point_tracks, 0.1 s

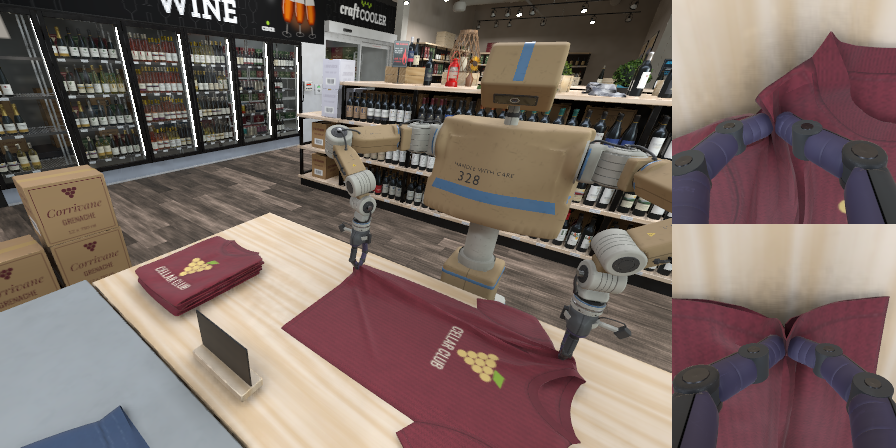R 79 145 1118, -3 90 44, 62 -33 72, 0, tips 0 -6 146, 0 9 146. L 564 325 784, -3 90 44, -62 33 -71, 0, tips 0 1 145, 0 -15 145. Base. Camera 1469, 3 -90 -44
0: (359.4, 234.0, 1.065)
1: (355.6, 265.1, 1.111)
2: (358.8, 262.7, 1.125)
3: (0.000, -0.006, 0.146)
4: (0.000, 0.009, 0.146)
10: (579.7, 316.5, 0.731)
11: (561.4, 356.1, 0.776)
12: (562.2, 351.1, 0.791)
13: (0.000, 0.001, 0.145)
14: (0.000, -0.015, 0.145)
base: (0.000, 0.000, 0.000)

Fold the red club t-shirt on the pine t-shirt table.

0: (358.5, 231.1, 1.054)
1: (354.6, 262.6, 1.100)
2: (358.0, 260.2, 1.115)
3: (0.000, 0.022, 0.127)
4: (0.000, -0.030, 0.118)
10: (581.8, 313.1, 0.720)
11: (563.1, 353.5, 0.765)
12: (564.0, 348.4, 0.779)
13: (0.000, -0.023, 0.127)
14: (0.000, 0.024, 0.122)
